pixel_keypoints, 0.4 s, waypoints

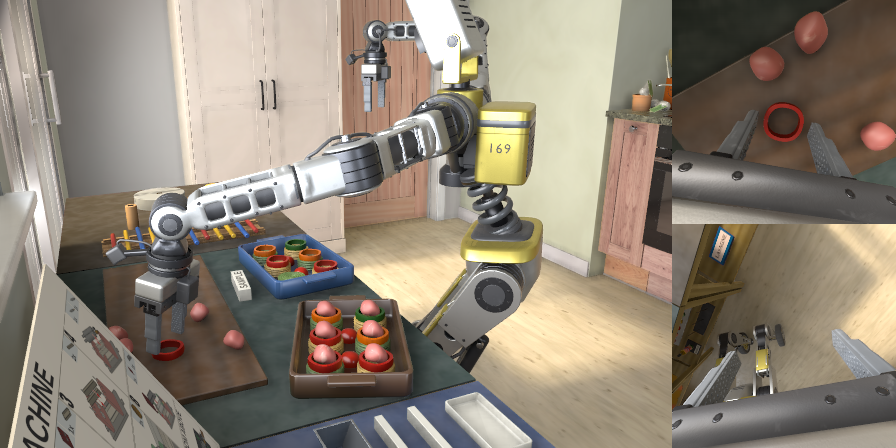R 116 -353 1737, 2 95 30, 38 -29 88, 110. L -278 182 953, -14 93 35, 30 -30 91, 60. Base. Camera 502, -2 -95 -30

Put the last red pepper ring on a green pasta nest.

L335580505344661502318693508 B500500500
